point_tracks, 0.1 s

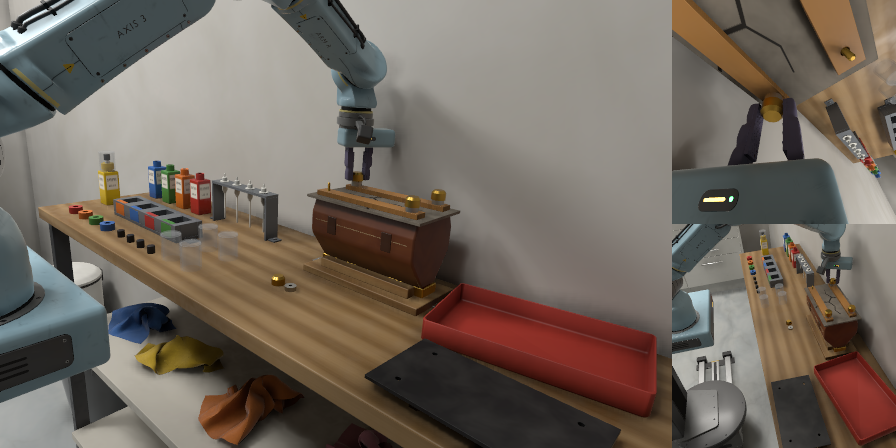R 31 -97 910, -6 96 28, -93 5 -36, 23. Base. Camera 350, 5 -96 -28
0: (355.2, 108.9, 0.876)
1: (361.1, 172.6, 0.918)
2: (340.4, 172.9, 0.903)
base: (0.000, 0.000, 0.000)

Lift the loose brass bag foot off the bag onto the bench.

0: (356.7, 108.5, 0.871)
1: (355.6, 172.3, 0.912)
2: (348.8, 173.3, 0.898)
